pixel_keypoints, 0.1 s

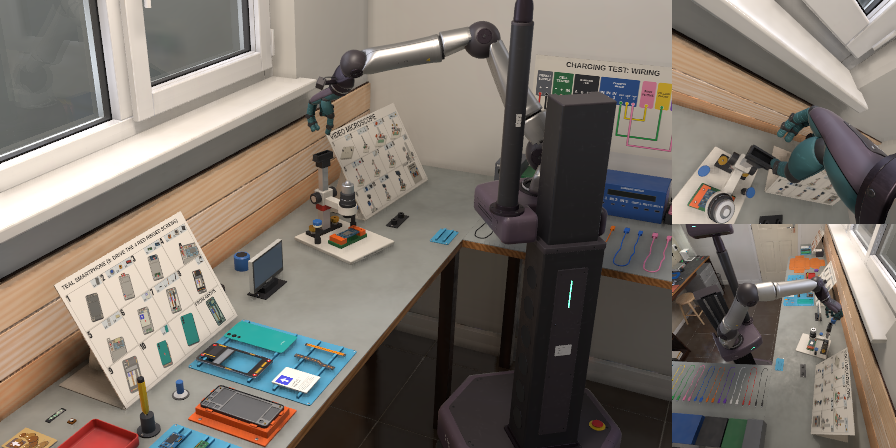R -42 -277 2311, 0 90 44, -72 -30 63, 35, tips 15 22 124, 24 72 125, 6 72 125, -10 40 66, -22 39 59. Base. Camera 1053, -1 -91 -42

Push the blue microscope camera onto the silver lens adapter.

R484296500492360499477352502t500500500i500500500m500500500r500500500l500500500 B498502500
